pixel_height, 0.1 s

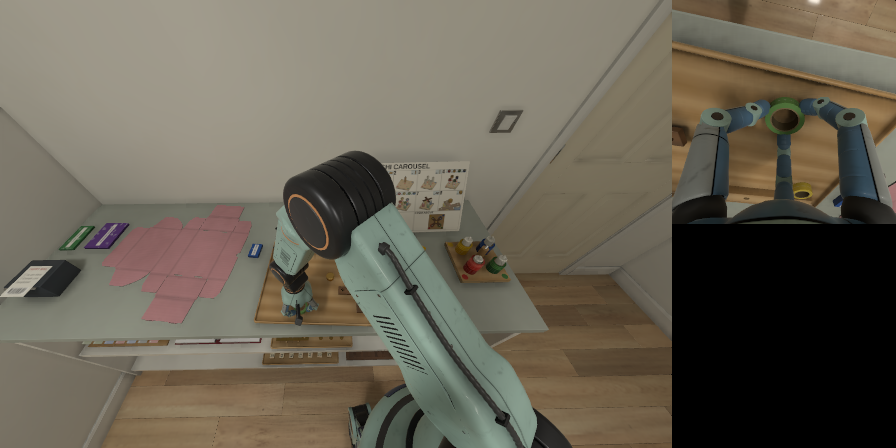R -118 740 302, 0 100 0, -95 0 32, 39, tips 0 -26 146, 25 14 146, -24 14 146. Base. Head -8 48. Camera 766, 0 74 67, 100 0 0

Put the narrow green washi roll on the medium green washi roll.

R301302052500500500485t500512495i484491493m516490493 B500500500
